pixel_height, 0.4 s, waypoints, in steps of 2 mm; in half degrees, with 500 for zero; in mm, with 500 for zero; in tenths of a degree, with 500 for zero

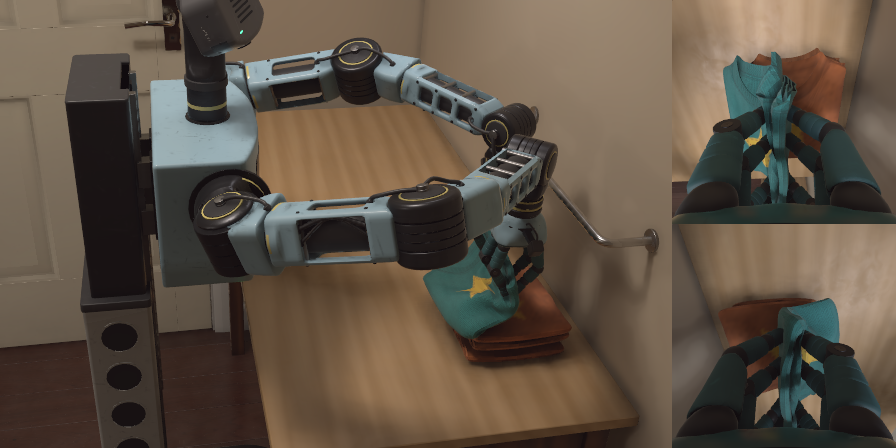R 311 806 1176, 0 100 0, -99 0 -13, 2, tips 19 -4 130, 19 14 133, -19 15 131, -19 -3 130. L 297 803 1285, 0 100 0, 99 0 13, 2, tips 19 4 130, 19 -15 134, -19 -14 134, -19 6 131. Base. Camera 1732, 2 52 86, 100 -3 0

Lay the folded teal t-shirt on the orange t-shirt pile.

R515281461501498496498t500525484i500457470m500465478r500533474 L494244461500498496498t500476485i500543470m500542471r500464474 B500500500
